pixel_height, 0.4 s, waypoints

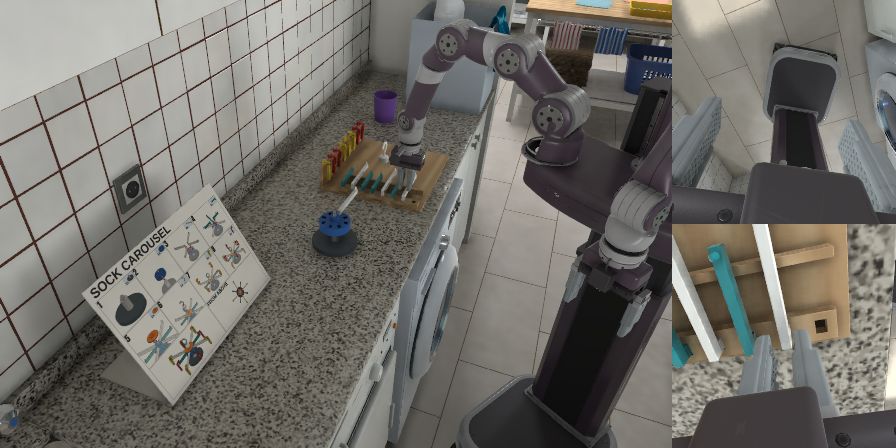R 218 902 1424, 0 100 -1, 92 0 -40, 17. L 465 691 681, 0 100 0, -60 0 80, 94. Base. Camera 971, 0 59 80, 100 0 0

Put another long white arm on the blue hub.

R403192040500499500500 L597310280500500500500 B500500500
